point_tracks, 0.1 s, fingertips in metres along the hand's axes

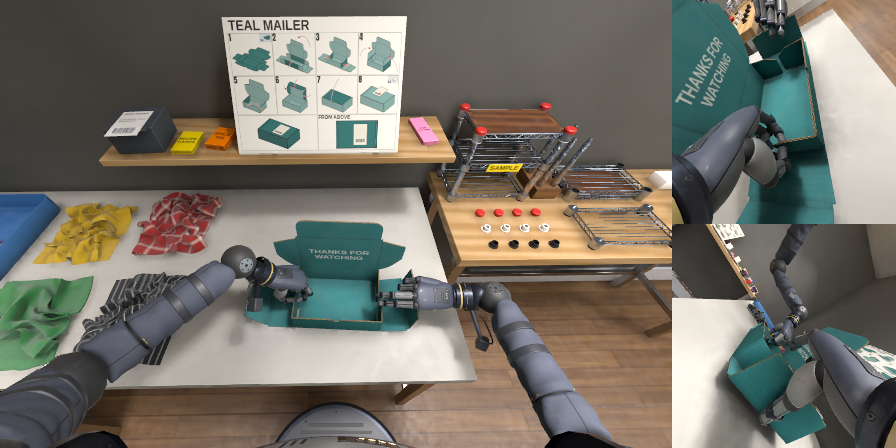R 156 198 697, -65 20 73, -76 -23 -61, 96, tips 15 -17 121, 24 104 125, 6 106 125, -10 40 66, -22 39 60. L -109 212 735, 0 73 68, -95 22 -23, 0, tips 15 -39 105, 19 -54 108, 6 -45 63, -10 -43 55, -22 -42 50. Base. Head 0 50. Camera 735, 0 -64 -77
0: (438.4, 300.2, 0.610)
1: (408.3, 300.8, 0.733)
2: (380.5, 298.2, 0.662)
3 thumb: (0.015, -0.017, 0.121)
4 index: (0.024, 0.104, 0.125)
5 middle: (0.006, 0.106, 0.125)
6 ring: (-0.010, 0.040, 0.066)
7 little: (-0.022, 0.039, 0.060)
10: (290.2, 274.3, 0.654)
11: (291.6, 301.8, 0.733)
12: (298.8, 299.8, 0.738)
13 thumb: (0.015, -0.039, 0.105)
14 index: (0.019, -0.054, 0.108)
15 middle: (0.006, -0.045, 0.063)
16 ring: (-0.010, -0.043, 0.055)
17 little: (-0.022, -0.042, 0.050)
base: (0.000, 0.000, 0.000)
head: (0.000, 0.880)

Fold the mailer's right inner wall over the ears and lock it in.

0: (439.5, 295.7, 0.604)
1: (404.4, 297.0, 0.724)
2: (379.9, 293.8, 0.644)
3 thumb: (0.015, -0.008, 0.124)
4 index: (0.024, 0.103, 0.125)
5 middle: (0.006, 0.104, 0.125)
6 ring: (-0.010, 0.040, 0.065)
7 little: (-0.021, 0.039, 0.059)
10: (290.7, 275.1, 0.662)
11: (291.5, 303.3, 0.739)
12: (298.8, 301.2, 0.744)
13 thumb: (0.020, -0.051, 0.099)
14 index: (0.021, -0.042, 0.100)
16 ring: (-0.010, -0.043, 0.056)
17 little: (-0.022, -0.042, 0.051)
head: (-0.002, 0.878)
